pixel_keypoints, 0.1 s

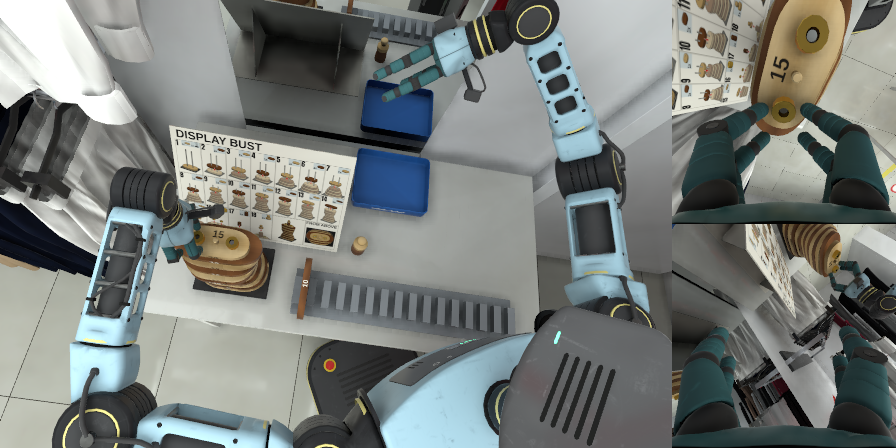R 104 -258 669, -83 23 51, -37 47 -80, 112, tips 19 -66 131, 19 66 131, -19 66 131, -19 -66 131. L -293 29 744, -10 33 94, 20 93 -31, 32, tips 19 25 131, 19 -24 131, -19 -24 131, -19 24 131. Base. Camera 1006, 9 -33 -94

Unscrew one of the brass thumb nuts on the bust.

R625235499t500500500i500500500m500500500r500500500 L334478507347526506361497505t500500500i500500500m500500500r500500500 B500500500
